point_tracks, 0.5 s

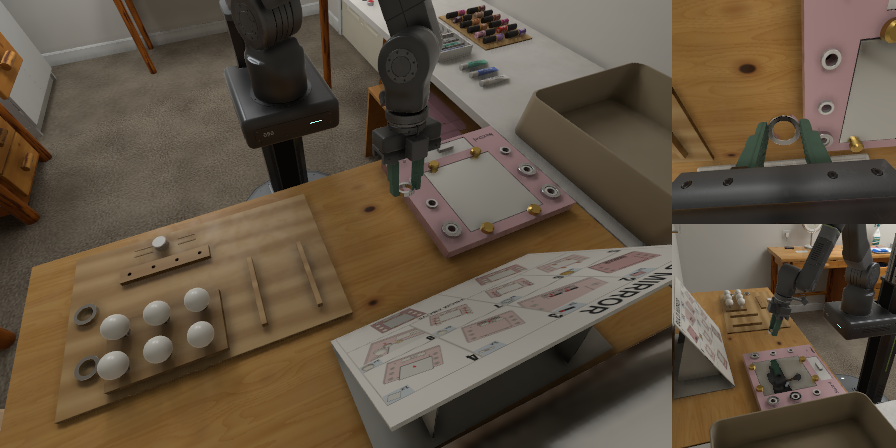R 134 -74 613, 12 76 64, 93 -31 20, 36. Base. Camera 553, -3 -59 -81
0: (405.6, 125.3, 0.537)
1: (391.2, 188.9, 0.608)
2: (416.9, 180.5, 0.619)
base: (0.000, 0.000, 0.000)

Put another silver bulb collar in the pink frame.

0: (438.9, 130.6, 0.563)
1: (424.5, 190.8, 0.633)
2: (444.5, 184.0, 0.642)
